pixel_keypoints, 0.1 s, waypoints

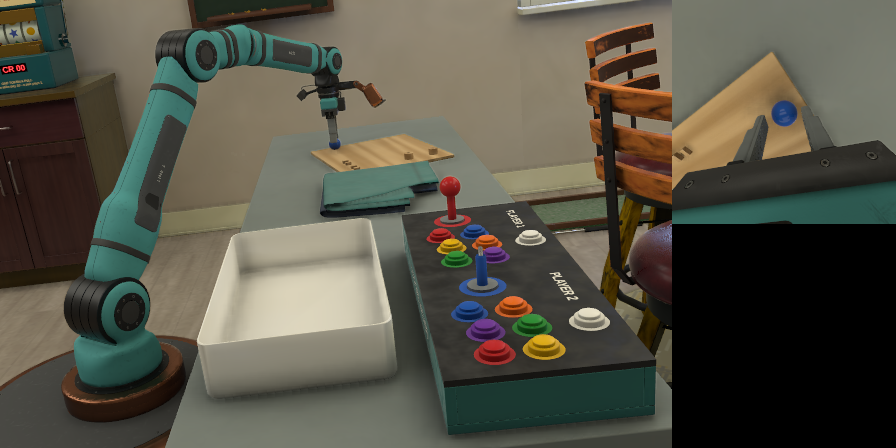R -6 -263 2190, 12 94 32, 6 -32 94, 45. Base. Camera 1238, -12 -94 -32

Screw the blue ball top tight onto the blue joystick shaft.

R493318502497380502499372502 B500500500
